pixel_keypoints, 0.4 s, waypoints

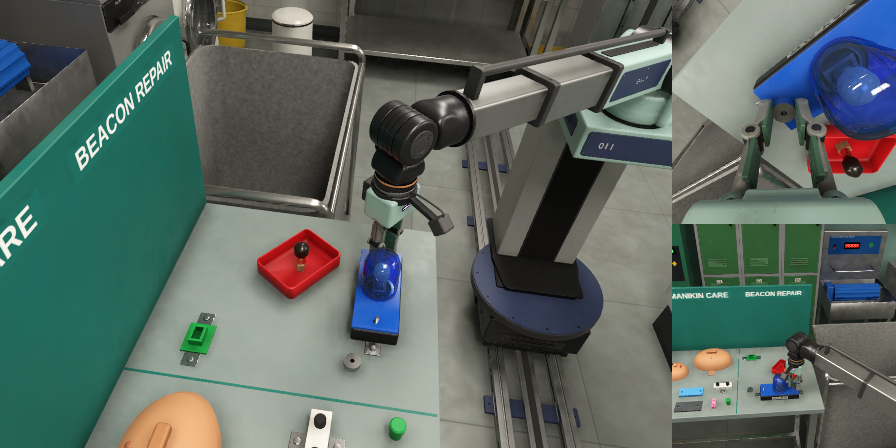R 79 43 845, -6 74 67, -68 47 -57, 24. Camera 651, 6 -73 -68

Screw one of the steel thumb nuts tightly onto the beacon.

R555454500557540483536534518
